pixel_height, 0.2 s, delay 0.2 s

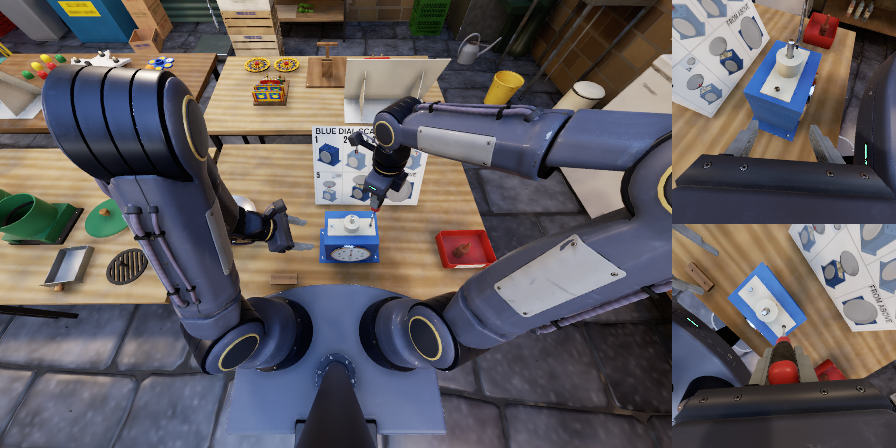R 109 479 329, 0 100 0, 57 0 82, 29. L -91 602 286, 66 72 21, 30 0 -95, 72. Base. Head 0 62. Camera 787, 0 88 47, 100 0 0

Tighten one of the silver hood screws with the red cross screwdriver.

R378196315500430500471 L304234185 B500500500 E500500
